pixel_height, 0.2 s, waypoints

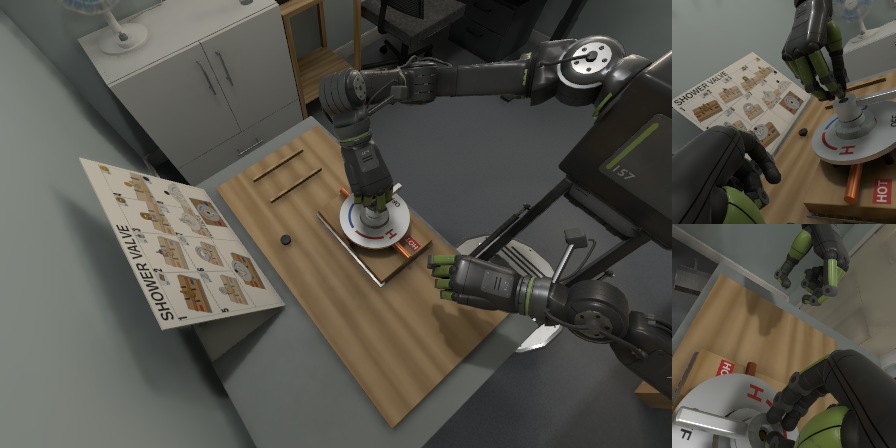R 44 560 351, 0 100 0, 41 0 -91, 5, tips 16 38 123, 23 57 124, 6 59 124, -10 41 61, -21 40 56. L 165 572 190, -32 90 31, 88 40 -25, 21, tips 17 -21 106, 17 -72 107, 6 -43 74, -10 -40 66, -22 -39 59. Camera 720, -6 88 46, 100 7 0

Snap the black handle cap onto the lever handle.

R375196167500500500532t499480502i500519501m500517501r500499505l500500501 L444272149500500500501t500499500i500500500m500500500r500500500l500500500
